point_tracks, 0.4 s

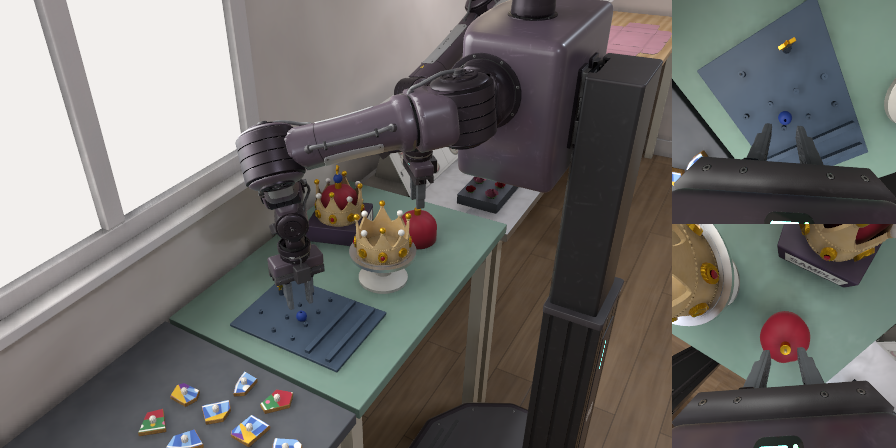R 209 -63 1641, 5 84 54, -19 -52 83, 38. L -80 167 1412, 5 84 54, 91 -26 32, 34. Base. Camera 966, -5 -84 -54
0: (417.2, 156.3, 1.576)
1: (419.9, 203.9, 1.617)
2: (413.3, 192.8, 1.665)
10: (294.1, 254.5, 1.347)
11: (310.1, 295.3, 1.420)
12: (287.4, 302.7, 1.403)
base: (0.000, 0.000, 0.000)

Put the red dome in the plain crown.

0: (417.3, 156.1, 1.577)
1: (419.9, 203.7, 1.618)
2: (413.3, 192.7, 1.666)
10: (294.9, 260.5, 1.354)
11: (310.5, 300.7, 1.428)
12: (287.9, 308.2, 1.410)
